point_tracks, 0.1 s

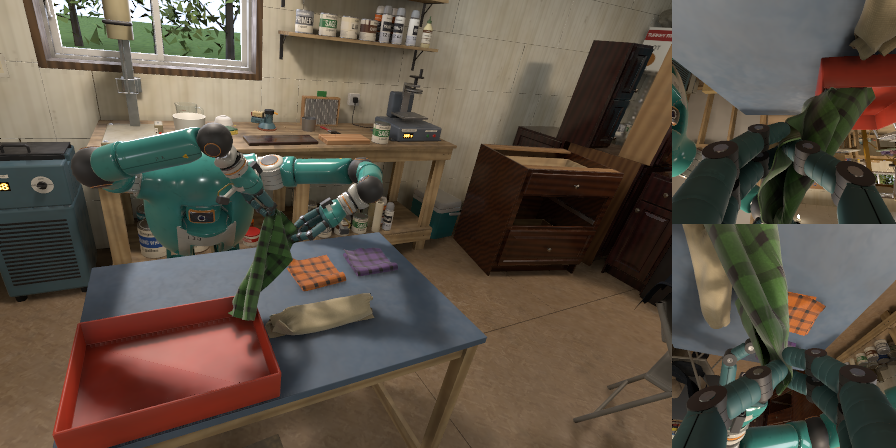R -169 -34 939, 36 60 71, -70 -34 63, 0, tips 0 -6 143, 12 6 145, -12 7 145. L -108 31 994, -85 53 4, 25 47 -85, 0, tips 0 6 145, 12 -3 147, -12 -3 147. Base. Camera 689, 11 -88 -46
0: (243.2, 177.1, 0.854)
1: (270.7, 211.0, 0.933)
2: (266.1, 208.6, 0.946)
3: (0.000, -0.006, 0.143)
4: (0.012, 0.006, 0.145)
5: (-0.012, 0.007, 0.145)
10: (332.8, 211.1, 0.989)
11: (295.6, 236.6, 0.985)
12: (294.4, 232.9, 1.002)
13: (0.000, 0.006, 0.145)
14: (0.012, -0.003, 0.147)
15: (-0.012, -0.003, 0.147)
base: (0.000, 0.000, 0.000)

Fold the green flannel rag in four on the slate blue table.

0: (235.1, 171.0, 0.845)
1: (265.1, 204.9, 0.924)
2: (260.7, 202.4, 0.937)
3: (0.000, 0.010, 0.134)
4: (0.012, -0.007, 0.138)
5: (-0.012, -0.006, 0.139)
10: (330.0, 198.9, 0.980)
11: (294.2, 226.7, 0.977)
12: (292.7, 223.2, 0.994)
13: (0.000, -0.018, 0.131)
14: (0.012, 0.017, 0.136)
15: (-0.012, 0.017, 0.136)
